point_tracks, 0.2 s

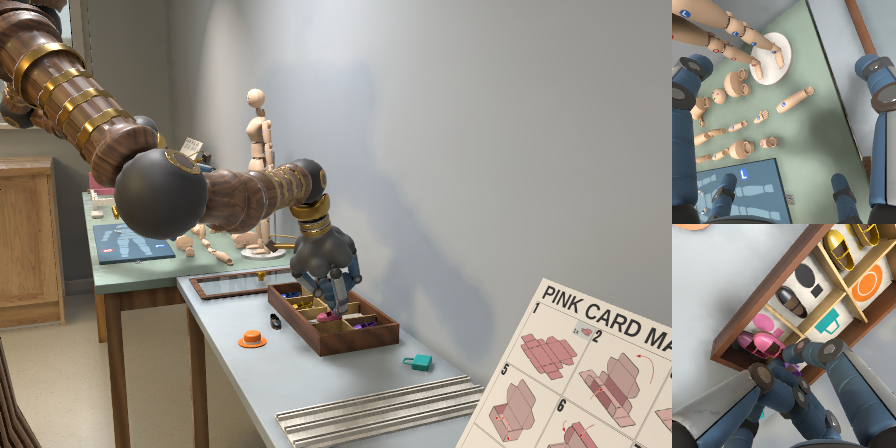R 1 167 1260, 21 87 44, 90 -35 27, 0, tips 0 35 114, 11 0 175, 0 -8 139, -11 0 175. L -386 -46 1762, 38 66 64, 70 24 -67, 195, tips 0 110 179, 110 0 179, 0 -110 179, -110 0 179. Base. Camera 500, 0 -98 -21
0: (322.4, 255.3, 1.207)
1: (330.8, 307.7, 1.258)
2: (339.7, 303.9, 1.263)
3: (0.000, 0.035, 0.114)
4: (0.011, 0.000, 0.175)
5: (0.000, -0.008, 0.139)
6: (-0.011, 0.000, 0.175)
10: (175.0, 176.4, 1.685)
11: (220.4, 215.7, 1.690)
12: (177.9, 198.3, 1.834)
13: (0.000, 0.110, 0.179)
14: (0.110, 0.000, 0.179)
15: (0.000, -0.110, 0.179)
16: (-0.110, 0.000, 0.179)
base: (0.000, 0.000, 0.000)

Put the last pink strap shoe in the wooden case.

0: (321.8, 259.2, 1.210)
1: (330.5, 311.4, 1.261)
2: (339.4, 307.5, 1.266)
3: (0.000, 0.034, 0.120)
4: (-0.004, 0.000, 0.165)
5: (0.000, -0.016, 0.128)
6: (0.004, 0.000, 0.165)
10: (175.0, 176.5, 1.685)
11: (220.4, 215.7, 1.690)
12: (177.9, 198.3, 1.834)
